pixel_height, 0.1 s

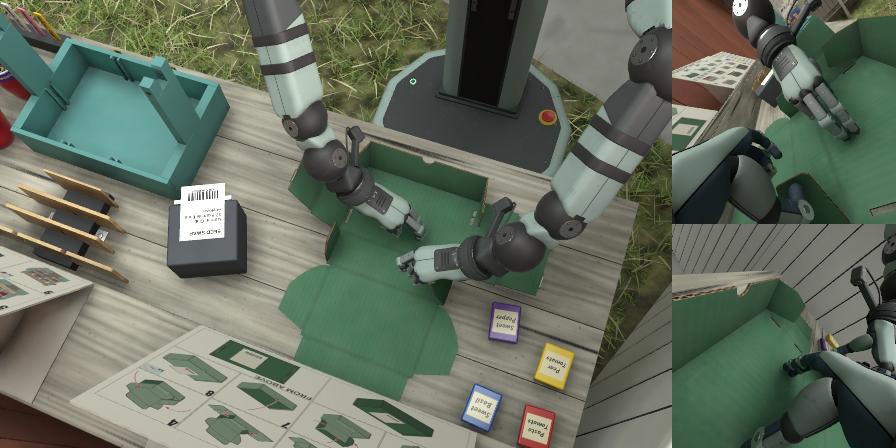R -14 1099 432, 3 100 -2, 88 -4 -47, 81, tips 13 -11 103, 20 90 104, 6 91 105, -8 34 56. L 37 1064 329, -16 99 1, 99 16 -4, 24, tips 15 -15 89, 13 -66 91, 5 -37 63, -8 -34 55. Base. Camera 1111, -10 93 36, 99 10 0

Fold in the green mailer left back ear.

R392222000501500500493t498513503i500500500m499498501r500500500 L414269035500500500503t498503501i500500500m500500500 B500500500
